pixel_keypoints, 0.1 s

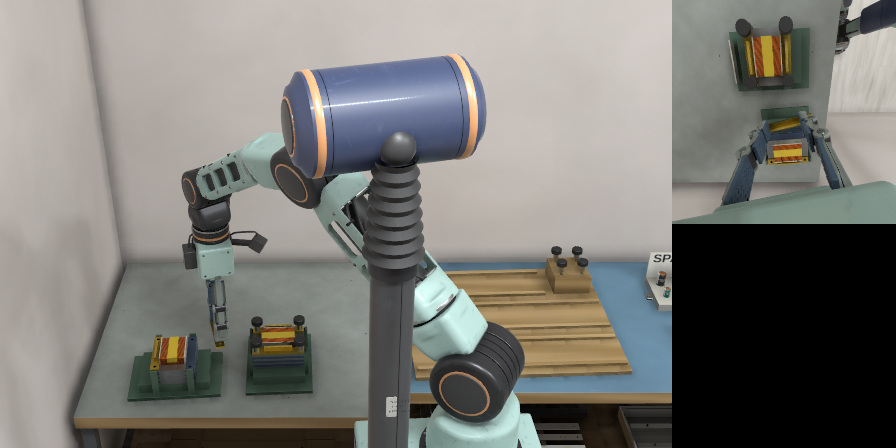R -214 176 1721, 1 86 51, 26 49 -83, 51. Base. Camera 1170, -1 -85 -52

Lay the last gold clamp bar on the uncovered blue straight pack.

R357571502362636501362667504 B500500500
